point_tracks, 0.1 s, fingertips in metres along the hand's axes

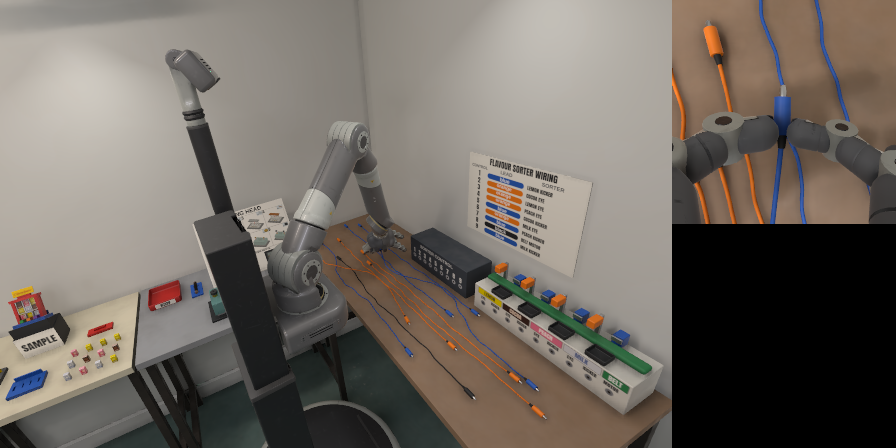R 197 112 1548, 12 44 89, 96 -28 1, 5, tips 0 -16 158, 30 108 170, 0 12 160, -30 99 175. Base. Camera 882, -14 -88 -45
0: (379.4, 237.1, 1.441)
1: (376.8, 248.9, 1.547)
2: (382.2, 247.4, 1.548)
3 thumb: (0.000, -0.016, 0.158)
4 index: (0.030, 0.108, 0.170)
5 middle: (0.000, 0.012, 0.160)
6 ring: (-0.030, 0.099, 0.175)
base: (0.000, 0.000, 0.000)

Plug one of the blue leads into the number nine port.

0: (377.7, 240.4, 1.406)
1: (377.4, 250.8, 1.515)
2: (381.9, 249.6, 1.513)
3 thumb: (0.000, -0.010, 0.155)
5 middle: (0.000, 0.002, 0.155)
6 ring: (-0.030, 0.098, 0.176)
